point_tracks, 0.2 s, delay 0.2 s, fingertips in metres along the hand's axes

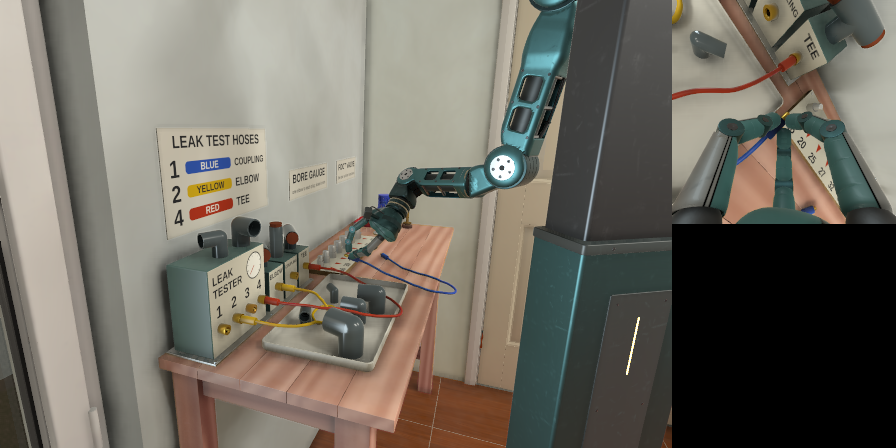R 47 74 1039, -69 65 31, -6 -49 87, 9, tips 0 -14 152, 10 6 152, -12 7 152. Base. Camera 1211, 1 -97 -24
0: (385.0, 221.5, 1.002)
1: (352.9, 253.5, 1.026)
2: (351.7, 247.6, 1.052)
3 thumb: (0.000, -0.014, 0.152)
4 index: (0.010, 0.006, 0.152)
5 middle: (-0.012, 0.007, 0.152)
base: (0.000, 0.000, 0.000)

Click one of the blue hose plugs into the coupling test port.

0: (393.8, 229.6, 1.042)
1: (363.5, 258.9, 1.080)
2: (362.6, 254.5, 1.096)
3 thumb: (0.000, -0.011, 0.151)
4 index: (0.008, 0.005, 0.151)
5 middle: (-0.008, 0.004, 0.150)
